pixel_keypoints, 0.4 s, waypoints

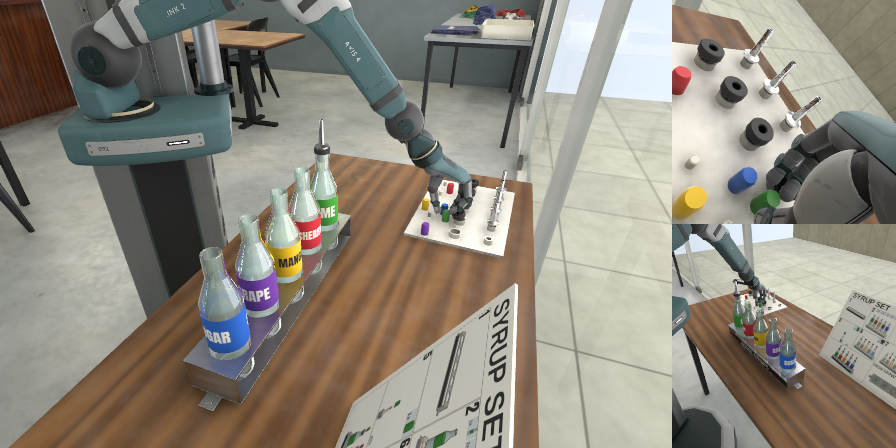R 252 -37 918, 1 85 53, 100 0 -3, 18, tips 15 29 124, 24 64 125, 6 58 122. Base. Camera 506, -1 -84 -54

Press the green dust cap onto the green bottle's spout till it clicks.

R619379479598455481623455480t500497500i500505500m501522506 B500500500
